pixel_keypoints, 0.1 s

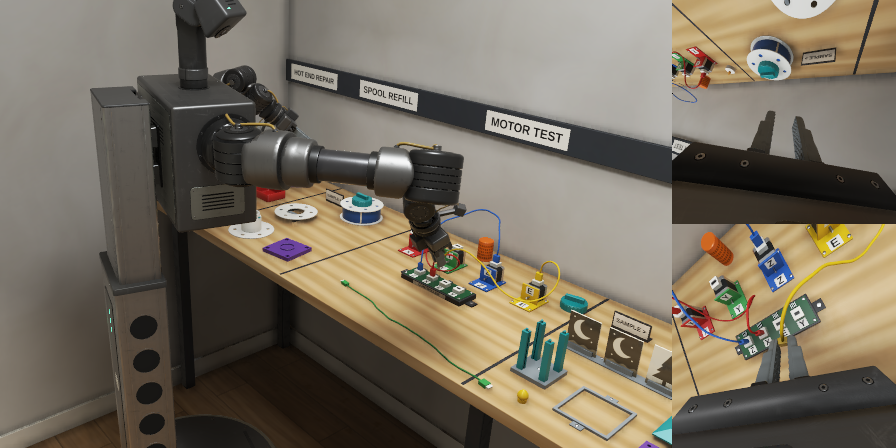R 253 86 1653, 32 66 68, 43 53 -73, 12. L -89 -261 2121, 73 56 39, -19 -38 91, 26. Base. Camera 1615, 3 -92 -38

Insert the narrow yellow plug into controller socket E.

R583518512596557509602562515 L442340500 B500500500
